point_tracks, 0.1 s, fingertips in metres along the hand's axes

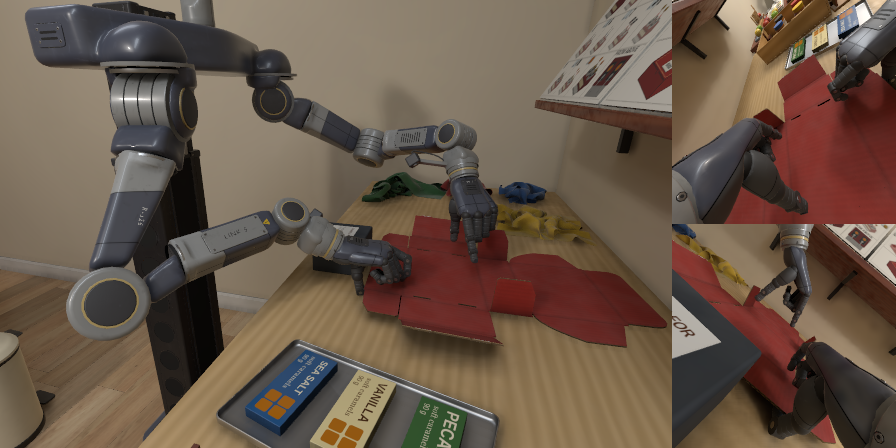R 103 125 726, 42 86 29, 91 -38 -18, 31, tips 16 15 107, 16 78 107, 6 44 74, -10 40 66, -21 39 60. L 264 45 769, 6 94 33, -6 -33 94, 67, tips 15 9 124, 15 -102 125, 6 -44 74, -10 -40 66, -21 -39 59. Base. Camera 378, -1 -94 -34
0: (363.2, 234.8, 0.692)
1: (375.6, 291.7, 0.731)
2: (399.9, 282.6, 0.722)
3 thumb: (0.016, 0.015, 0.107)
4 index: (0.016, 0.078, 0.107)
5 middle: (0.006, 0.044, 0.074)
6 ring: (-0.010, 0.040, 0.066)
7 little: (-0.021, 0.039, 0.060)
10: (466.1, 188.4, 0.729)
11: (455.1, 237.3, 0.810)
12: (471.1, 253.4, 0.728)
13 thumb: (0.015, 0.009, 0.124)
14 index: (0.015, -0.102, 0.125)
15 middle: (0.006, -0.044, 0.074)
16 ring: (-0.010, -0.040, 0.066)
17 little: (-0.021, -0.039, 0.059)
base: (0.000, 0.000, 0.000)

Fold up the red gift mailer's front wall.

0: (363.2, 235.0, 0.692)
1: (375.9, 291.8, 0.731)
2: (399.8, 282.8, 0.722)
3 thumb: (0.016, 0.016, 0.107)
4 index: (0.016, 0.079, 0.108)
10: (464.7, 191.8, 0.748)
11: (451.3, 238.9, 0.830)
12: (467.9, 255.1, 0.748)
14 index: (0.015, -0.101, 0.125)
